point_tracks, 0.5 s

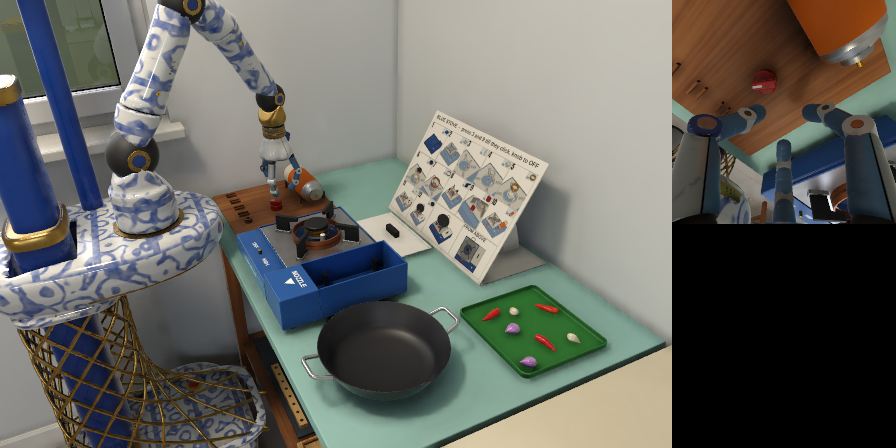R -155 -101 1494, 4 87 48, 73 30 -61, 45, tips 0 -30 147, 26 15 147, -26 15 147. Base. Camera 738, -5 -87 -50
0: (274.5, 145.1, 1.436)
1: (271.0, 183.2, 1.513)
2: (286.7, 189.3, 1.474)
3: (0.000, -0.030, 0.147)
4: (0.026, 0.015, 0.147)
5: (-0.026, 0.015, 0.147)
base: (0.000, 0.000, 0.000)

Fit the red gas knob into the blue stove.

0: (268.6, 151.0, 1.477)
1: (264.0, 188.3, 1.551)
2: (281.8, 193.1, 1.520)
3: (0.000, -0.031, 0.147)
